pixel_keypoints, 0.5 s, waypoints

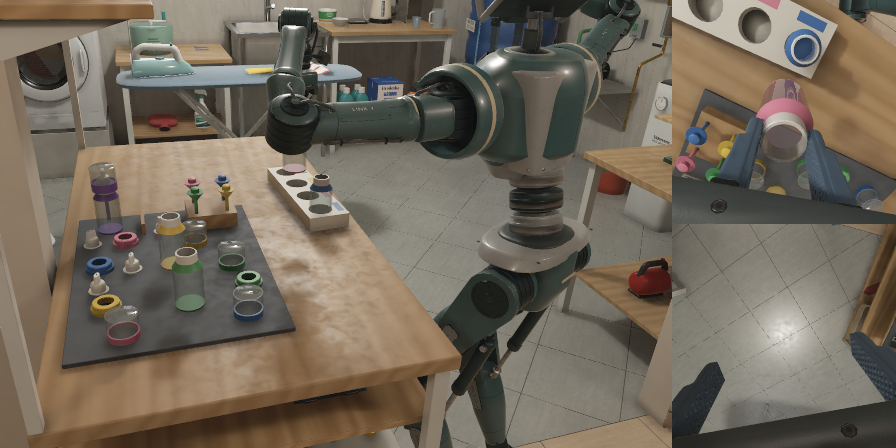R 489 -514 1749, -3 90 44, -72 28 -63, 110. L -90 -221 1324, -4 90 44, 55 39 -74, 37. Base. Camera 639, 3 -90 -44

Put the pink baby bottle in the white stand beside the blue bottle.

R673169500 L475288581479368581468360575 B500500500
